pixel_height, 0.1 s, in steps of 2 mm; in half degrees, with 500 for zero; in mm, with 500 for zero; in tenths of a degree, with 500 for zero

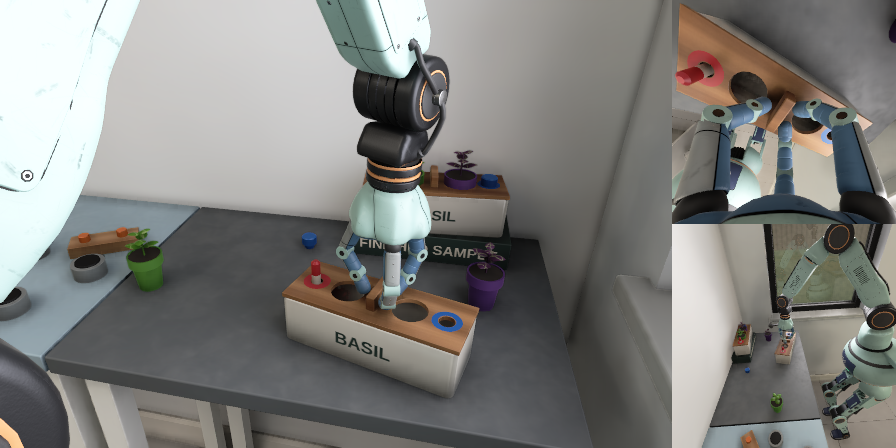R 55 366 500, -4 100 2, 88 4 -47, 25, tips 0 -25 146, 15 11 145, -15 10 145. Base. Camera 1261, -1 48 88, 100 1 0

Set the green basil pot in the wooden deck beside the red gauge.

R377277456500497500516t500491501i513505502m487507502
